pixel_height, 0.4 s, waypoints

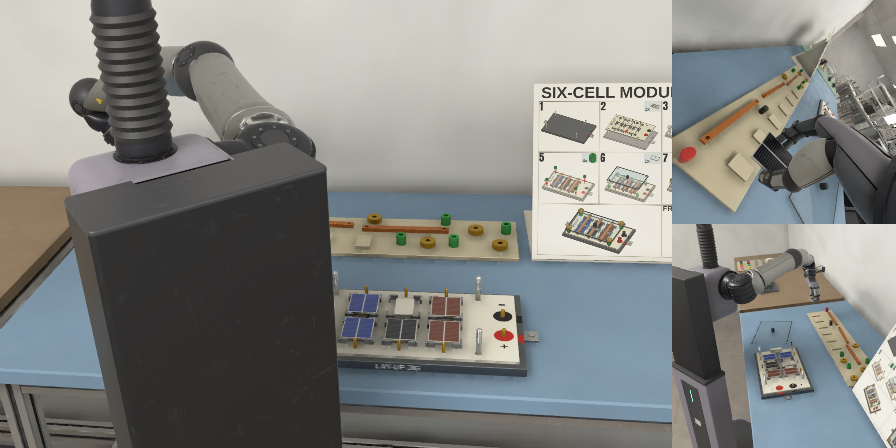R -339 586 1334, 2 100 -1, 99 -2 -16, 41, tips 13 11 105, 20 65 106, 5 65 105, -8 35 50. Base. Camera 694, -2 45 89, 100 5 0

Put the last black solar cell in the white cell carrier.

R161188108500500500485t501506499i500497500m500498500r500500500 B489483500
